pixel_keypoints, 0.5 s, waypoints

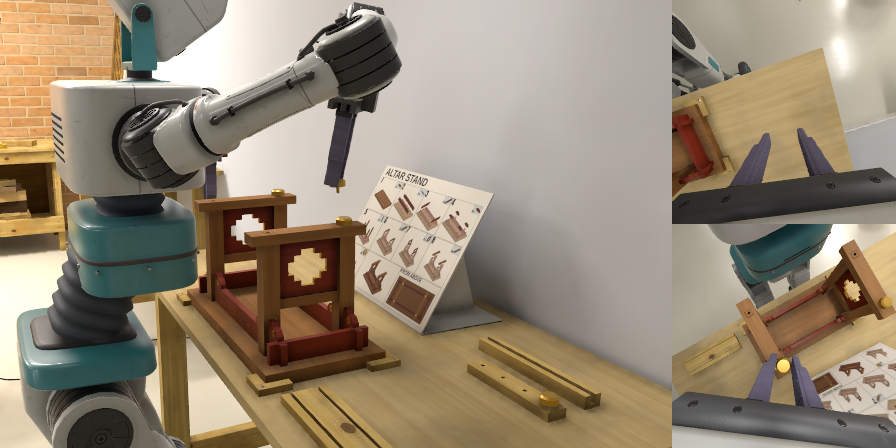R -3 -80 1160, -19 95 24, 19 -20 96, 27. L -315 -46 1682, -2 97 23, -30 -22 93, 49. Base. Camera 494, 1 -97 -22

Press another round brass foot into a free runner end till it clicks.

R423309596411404599410402575 L373400500372467500376475500 B500500500
